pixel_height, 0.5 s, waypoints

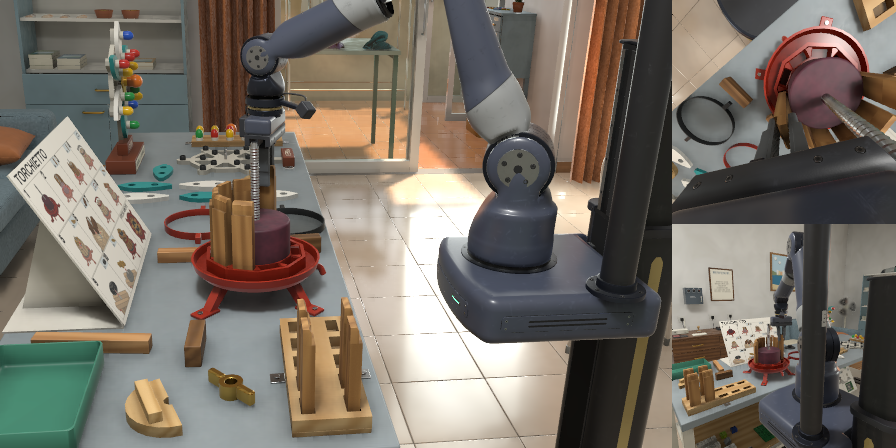R -120 391 1293, 0 100 1, -18 1 -98, 15. Base. Camera 587, 1 35 94, 100 -2 0

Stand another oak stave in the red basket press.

R265189173500500500485 B500500500
